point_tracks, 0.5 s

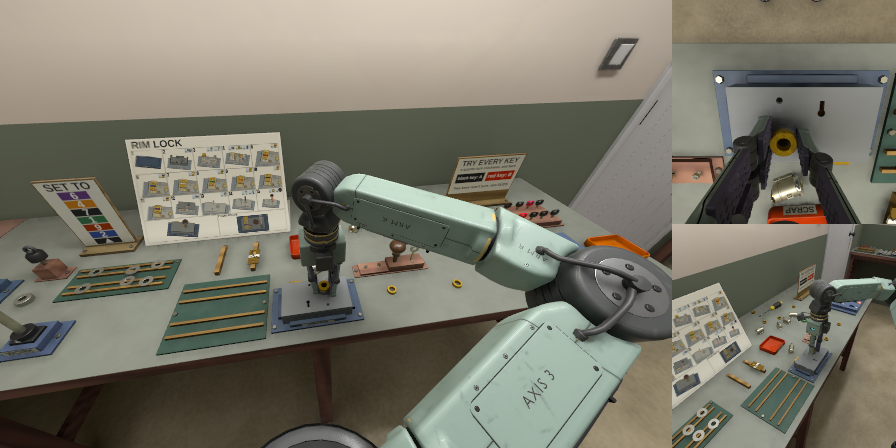R -27 135 534, 0 78 62, -99 9 -12, 24. Base. Camera 491, 0 -79 -61
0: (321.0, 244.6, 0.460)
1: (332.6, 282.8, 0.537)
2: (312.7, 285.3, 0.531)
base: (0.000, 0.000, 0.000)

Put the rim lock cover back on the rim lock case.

0: (320.9, 244.1, 0.459)
1: (334.9, 282.1, 0.537)
2: (310.4, 285.2, 0.530)
